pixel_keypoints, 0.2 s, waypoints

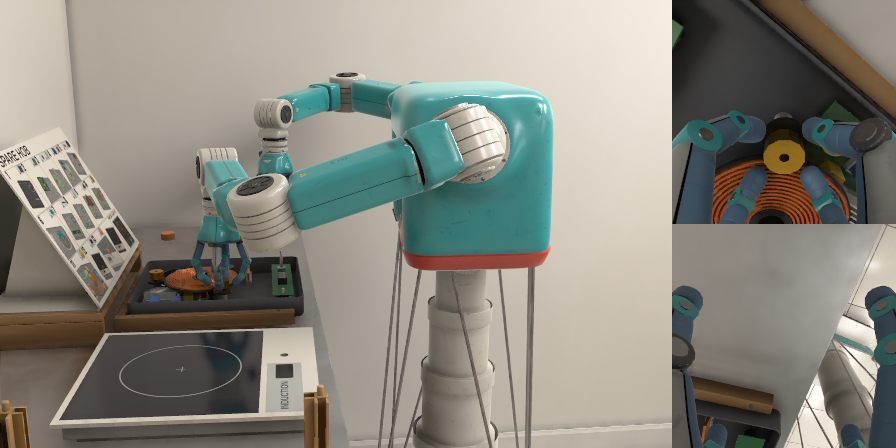R -140 -42 1727, 1 97 23, 92 8 -38, 126, tips 0 -73 123, 72 0 123, 0 72 123, -72 0 123. L -215 104 1391, 0 98 21, -3 21 -98, 38, tips 0 26 123, 25 0 123, 0 -26 123, -26 0 123. Base. Camera 1296, 0 -97 -24

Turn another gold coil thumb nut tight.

R438396500i500500500r500500500 L383488499t500500500i500500500m500500500r500500500
